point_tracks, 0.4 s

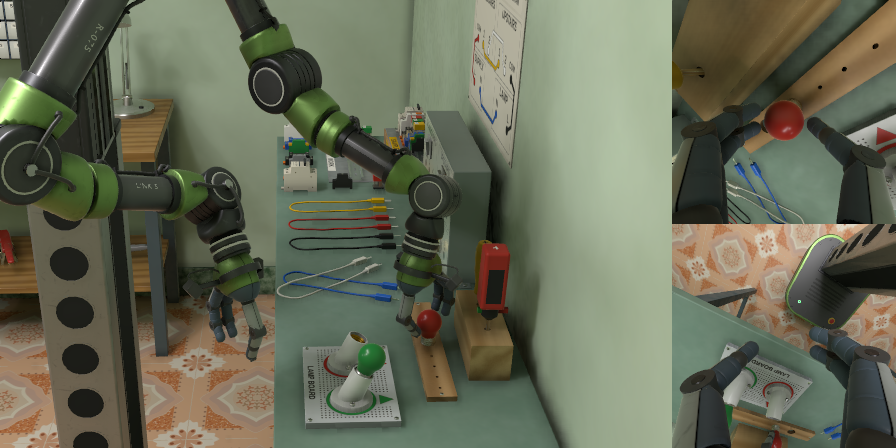R -154 185 1479, -2 91 42, -61 -34 71, 56, tips 0 -37 145, 12 36 146, -12 36 147. L 163 166 1656, 20 77 60, -68 55 -48, 51, tips 0 34 145, 12 -33 147, -12 -33 147. Base. Camera 906, 1 -91 -42
0: (235.3, 272.5, 1.428)
1: (250.6, 350.2, 1.452)
2: (224.9, 329.6, 1.506)
3: (0.000, -0.037, 0.145)
4: (0.012, 0.036, 0.146)
5: (-0.012, 0.036, 0.147)
10: (417.0, 266.0, 1.583)
11: (414.5, 328.6, 1.639)
12: (439.6, 304.6, 1.673)
13: (0.000, 0.034, 0.145)
14: (0.012, -0.033, 0.147)
15: (-0.012, -0.033, 0.147)
base: (0.000, 0.000, 0.000)

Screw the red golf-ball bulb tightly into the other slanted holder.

0: (235.4, 272.2, 1.429)
1: (250.8, 350.0, 1.452)
2: (224.9, 329.3, 1.507)
10: (417.1, 267.2, 1.585)
11: (414.6, 329.9, 1.640)
12: (439.9, 305.6, 1.675)
13: (0.000, 0.035, 0.145)
14: (0.012, -0.034, 0.147)
15: (-0.012, -0.034, 0.147)
